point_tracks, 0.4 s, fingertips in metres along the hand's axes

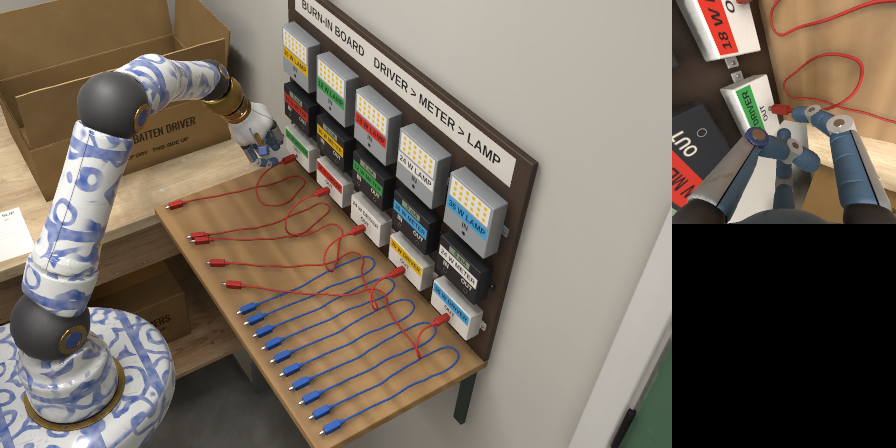R -119 -148 1557, 44 43 79, -90 15 42, 28, tips 0 28 103, 17 10 147, -17 10 146. Base. Camera 1053, 2 -73 -68
0: (245.9, 119.0, 1.463)
1: (287.1, 148.5, 1.547)
2: (266.6, 152.9, 1.567)
3 thumb: (0.000, 0.028, 0.103)
4 index: (0.017, 0.010, 0.147)
5 middle: (-0.017, 0.010, 0.146)
base: (0.000, 0.000, 0.000)

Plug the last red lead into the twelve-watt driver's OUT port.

0: (250.5, 127.6, 1.485)
1: (290.1, 149.4, 1.578)
2: (273.0, 165.3, 1.581)
3 thumb: (0.000, 0.028, 0.102)
4 index: (0.016, 0.010, 0.147)
5 middle: (-0.017, 0.009, 0.147)
